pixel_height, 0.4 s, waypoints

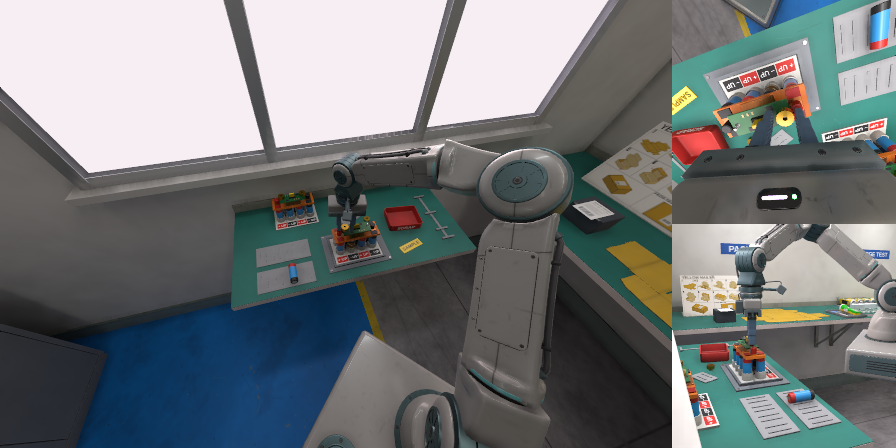R 31 570 472, -1 100 0, -100 -1 -4, 31. Base. Head 32 50. Camera 694, 0 76 65, 100 0 0

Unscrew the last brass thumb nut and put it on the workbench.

R344226124498597500500 B500500500
